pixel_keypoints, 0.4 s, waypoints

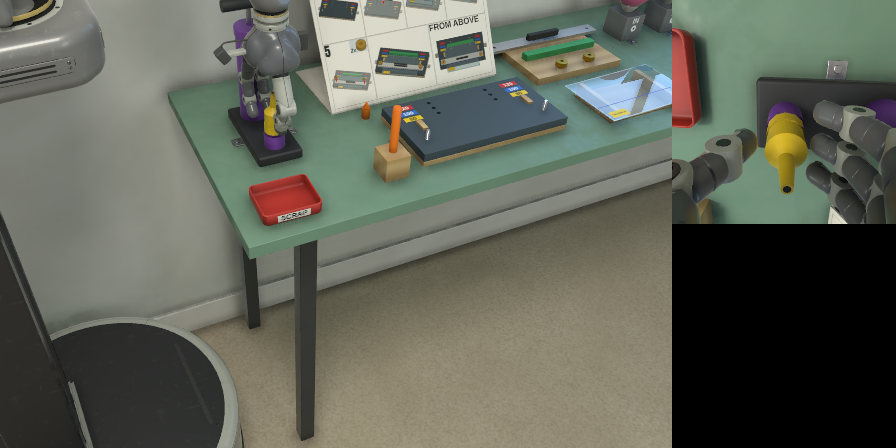R -115 -205 1269, -3 74 67, -41 -62 67, 45, tips 0 -35 176, 30 33 178, 0 34 178, -30 33 178. Base. Camera 792, 3 -74 -67

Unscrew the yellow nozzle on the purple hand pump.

R435246500430345502444322499t500504500i500495500m500494499r500496500
